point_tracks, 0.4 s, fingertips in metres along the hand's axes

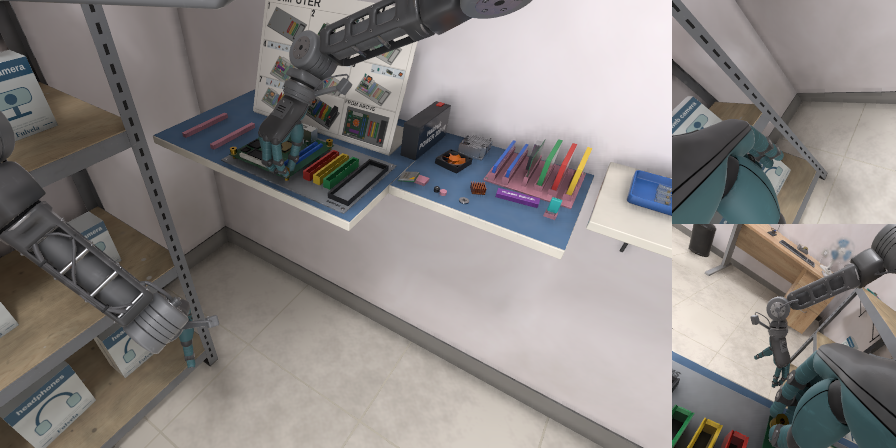R -102 -116 841, 0 77 64, -68 47 -56, 6, tips 15 36 124, 23 57 125, 6 58 124, -10 40 64. L -308 241 852, 0 77 64, 34 60 -72, 96, tips 15 12 123, 21 -106 124, 4 -106 125, -13 -107 122. Camera 1364, 0 -77 -64
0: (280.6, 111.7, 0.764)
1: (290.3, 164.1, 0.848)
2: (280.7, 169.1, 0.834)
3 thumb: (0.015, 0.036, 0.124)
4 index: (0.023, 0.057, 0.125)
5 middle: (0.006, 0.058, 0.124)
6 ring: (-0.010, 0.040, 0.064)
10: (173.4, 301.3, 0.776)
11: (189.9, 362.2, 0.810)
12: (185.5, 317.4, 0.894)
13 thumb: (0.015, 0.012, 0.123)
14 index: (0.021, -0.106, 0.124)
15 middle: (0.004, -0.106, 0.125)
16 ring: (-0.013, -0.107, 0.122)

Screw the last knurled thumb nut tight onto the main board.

0: (280.2, 111.1, 0.764)
1: (292.9, 164.7, 0.845)
2: (277.2, 167.7, 0.836)
3 thumb: (0.015, 0.031, 0.125)
4 index: (0.024, 0.061, 0.126)
5 middle: (0.006, 0.063, 0.125)
6 ring: (-0.010, 0.040, 0.065)
10: (173.0, 301.5, 0.775)
11: (189.6, 362.5, 0.809)
12: (185.1, 317.7, 0.893)
